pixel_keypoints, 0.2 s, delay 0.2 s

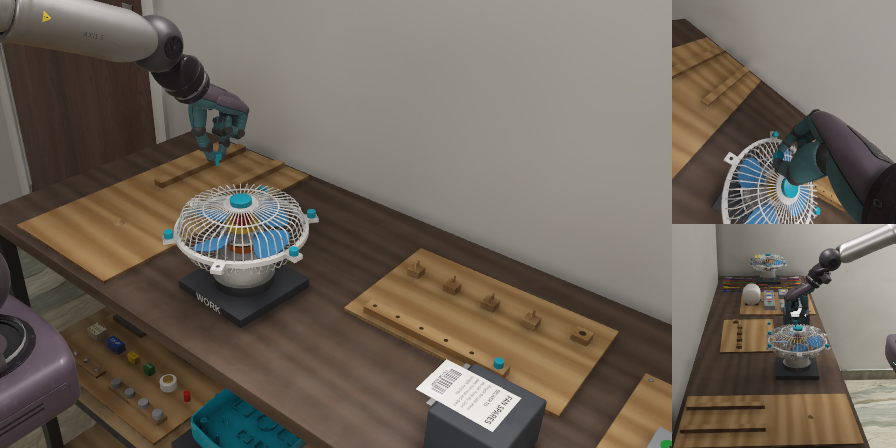R -195 -120 1182, -3 85 52, 62 -39 68, 2, tips 15 34 124, 16 58 125, 6 45 63, -10 42 56, -22 41 51. Base. Camera 751, 3 -86 -52

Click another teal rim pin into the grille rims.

R354328544355429543363423540t501513496i502487495m500500500r500500501l501500500
